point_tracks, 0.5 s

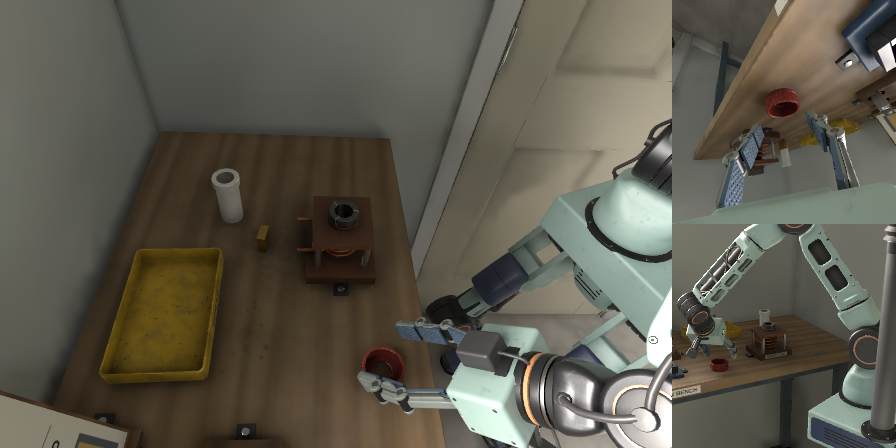R 73 168 524, -60 10 79, -61 58 -54, 76. Camera 561, 6 -65 -76
0: (474.3, 372.9, 0.429)
1: (411.6, 327.9, 0.550)
2: (371.0, 384.7, 0.499)

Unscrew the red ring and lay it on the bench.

0: (468.3, 382.5, 0.441)
1: (408.5, 336.6, 0.562)
2: (368.5, 392.9, 0.511)
